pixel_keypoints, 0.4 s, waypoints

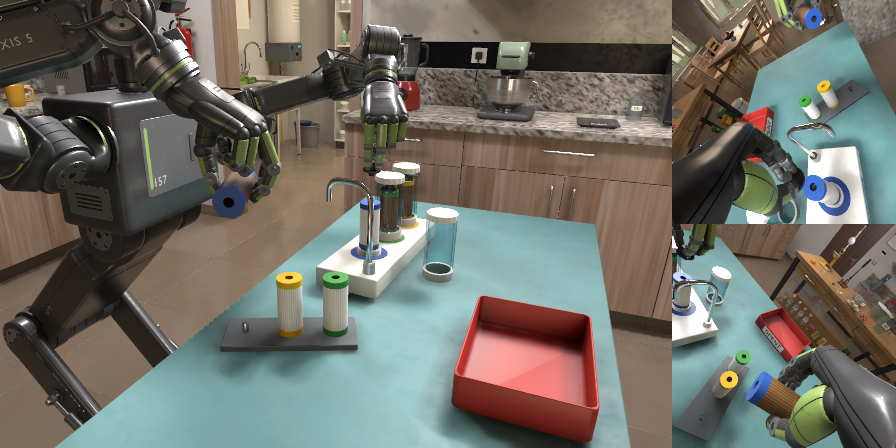R -120 -43 623, 0 93 38, 100 0 -2, 30, tips 15 22 124, 23 67 125, 6 68 125, -10 42 56, -22 41 51. L 66 -114 906, -2 94 35, -3 -35 94, 6, tips 15 -34 124, 23 -55 126, 6 -54 125, -10 -43 56, -22 -42 51. Base. Camera 432, 1 -94 -35

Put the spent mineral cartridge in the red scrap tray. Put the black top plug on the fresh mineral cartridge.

R390299491381449487410451488t502515496i499492498m500492497r500500500l500500500 L538302500535403497536407503t503484495i497513495m500504498r500500500l500500500 B500500500
